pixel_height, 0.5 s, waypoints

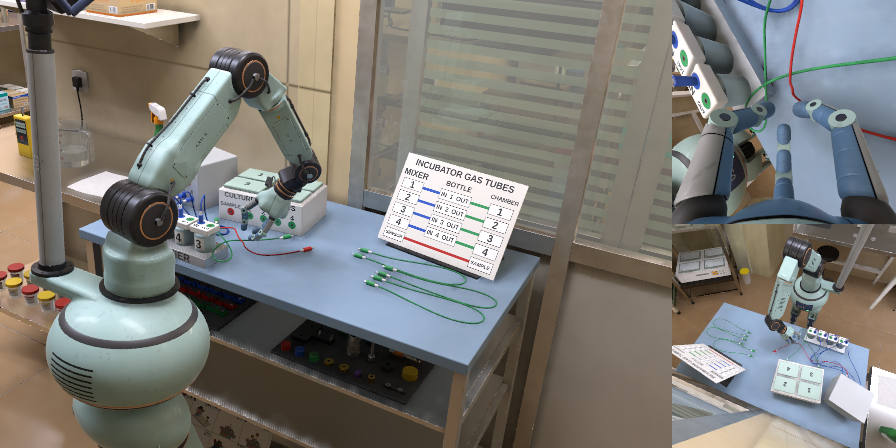R -190 820 1710, -56 82 9, 81 57 -13, 24, tips 0 -20 147, 17 10 146, -18 10 147. Base. Camera 897, 2 42 91, 100 -5 0

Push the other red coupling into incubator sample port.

R238226103510523537501i500500500m500500500
